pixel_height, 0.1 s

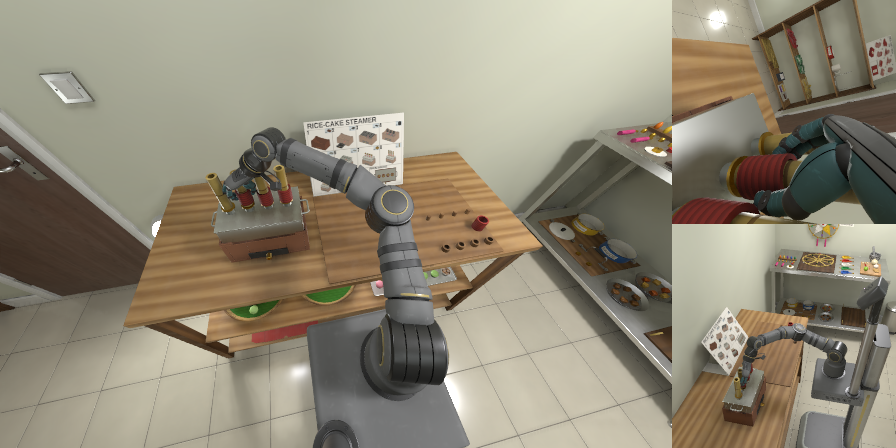R -277 472 486, -14 93 35, -94 -2 -34, 36, tips 13 14 104, 20 62 106, 5 63 105. Base. Camera 710, 0 79 62, 100 0 0

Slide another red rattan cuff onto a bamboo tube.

R243196228500500500485t500507499i499499499m500496499 B500500500
